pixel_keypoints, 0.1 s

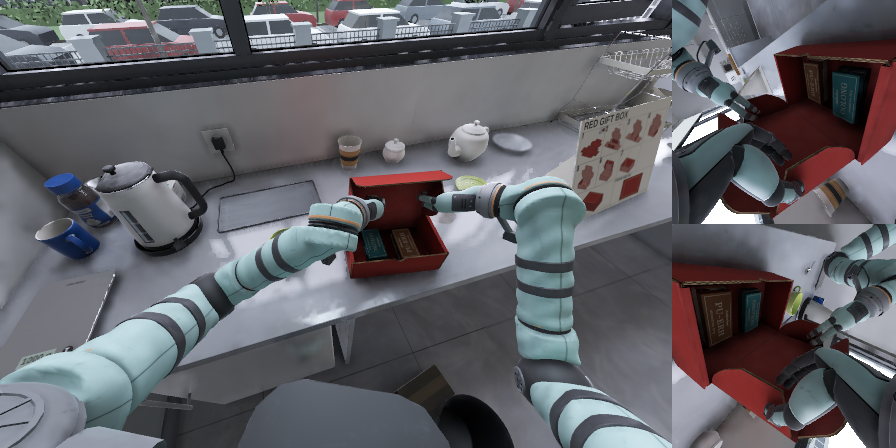R 232 -66 524, 1 -36 93, -99 13 5, 28, tips 12 20 103, 18 57 104, 4 62 104. L 53 -48 513, -21 -34 92, -98 8 -20, 29, tips 12 -19 104, 18 -58 104, 3 -61 104. Base. Head 8 42. Camera 1383, -2 -66 -75

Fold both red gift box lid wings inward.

R625481500605456501591459498t501503499i500501500m500501500 L542494499515469503529468496t501497500i500499500m500499500 B500500500 E499500
